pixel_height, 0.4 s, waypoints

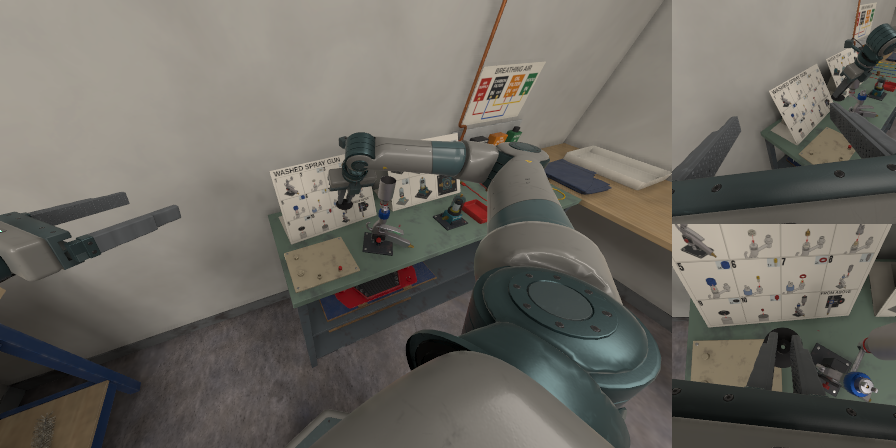R 30 463 620, -11 88 47, 98 0 22, 19. L -346 253 316, 36 28 89, 93 -6 -36, 128. Camera 688, 0 68 73, 100 0 0

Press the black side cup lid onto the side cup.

R372170310501520499482 L143205435500500500500
